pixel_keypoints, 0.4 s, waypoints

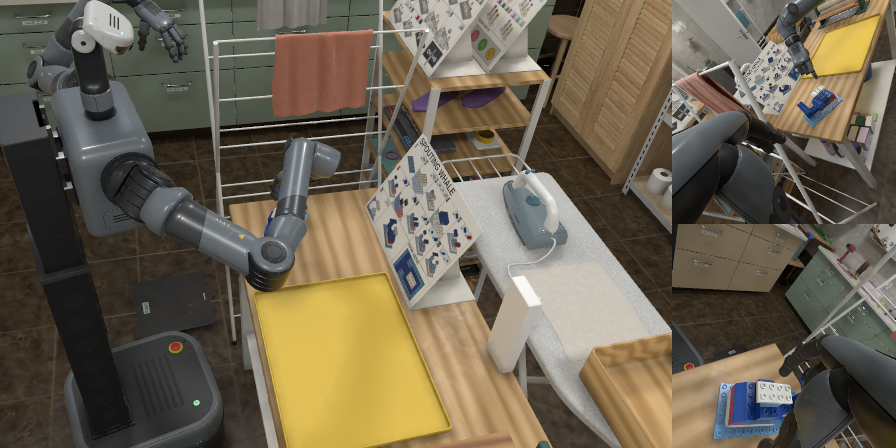R -125 -57 1739, -5 74 67, -69 -51 51, 47, tips 16 4 121, 28 90 123, 6 44 72, -13 40 65. L -498 -487 1831, -7 73 68, -92 -30 24, 96, tips 17 13 122, 29 -106 123, 6 -107 125, -18 -107 121. Base. Camera 2129, 7 -73 -68

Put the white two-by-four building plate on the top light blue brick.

R466429464469499458460467474t501483501i501515500m500500502r500500502 L319182500 B500500500
